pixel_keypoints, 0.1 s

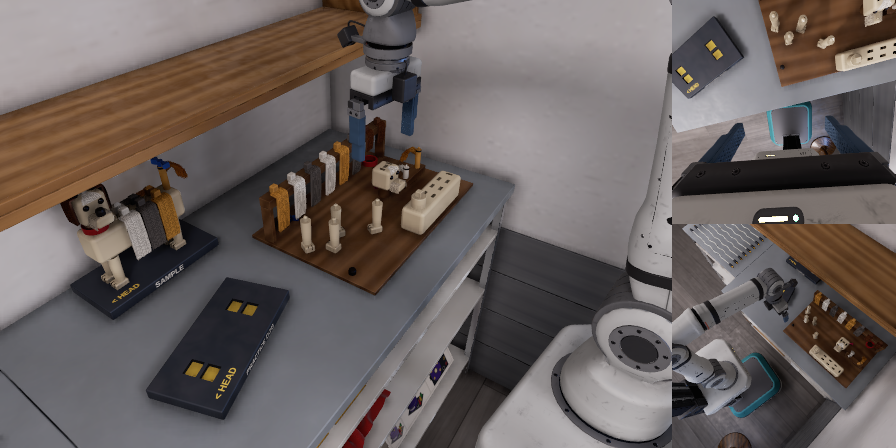R 77 -136 772, 2 80 60, 71 -43 56, 110. Base. Camera 699, -2 -80 -60

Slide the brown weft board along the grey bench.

R550262501 B517500500
